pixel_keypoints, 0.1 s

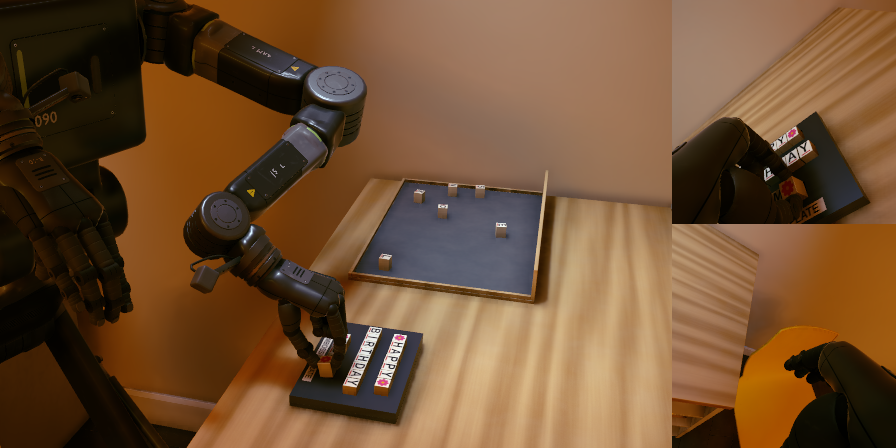R -252 61 787, 0 91 41, 81 24 -54, 96, tips 15 -12 123, 21 106 124, 4 106 125, -13 107 122, -28 104 102. L -13 174 1034, 22 91 35, -94 11 32, 5, tips 15 -32 124, 16 -60 125, 7 -45 63, -10 -43 56, -22 -42 50. Base. Camera 619, 0 -91 -41

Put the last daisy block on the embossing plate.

R229420500210566500284616500 L468576501481699500495699502t501487496i502513496r499500501l500500500 B500500500
